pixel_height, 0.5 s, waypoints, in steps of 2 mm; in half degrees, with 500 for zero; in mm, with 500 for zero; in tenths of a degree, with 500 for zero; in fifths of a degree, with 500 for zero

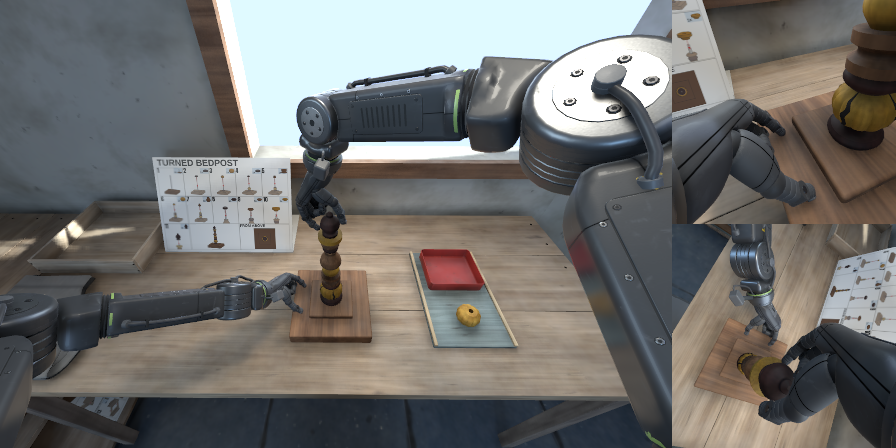R -15 345 383, 47 87 -14, -83 49 25, 32, tips 12 9 104, 12 69 105, 5 36 62, -8 33 54, -18 33 49. L -92 609 385, 58 82 -2, -4 0 -100, 43, tips 15 -1 105, 14 -77 106, 5 -36 61, -8 -34 55, -18 -33 49. Base. Head 0 42. Camera 1433, 0 67 74, 100 0 0

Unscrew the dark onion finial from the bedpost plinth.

R329221544502650500500t500500500i500500500m500500500r500501501l500500500 L300296411500500500501t498501500i499499499m500500500r500500500l500500500 B500500500 E499500
